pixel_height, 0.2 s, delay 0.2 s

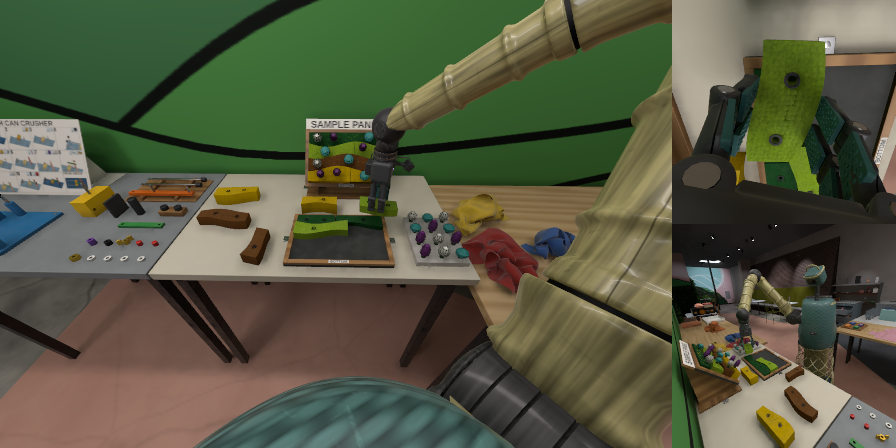R 136 416 592, 1 100 0, -34 0 -94, 55. Base. Head -28 41. Camera 535, 0 65 76, 100 0 0

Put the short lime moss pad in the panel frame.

R366216084500494501489 B500500500 E500500
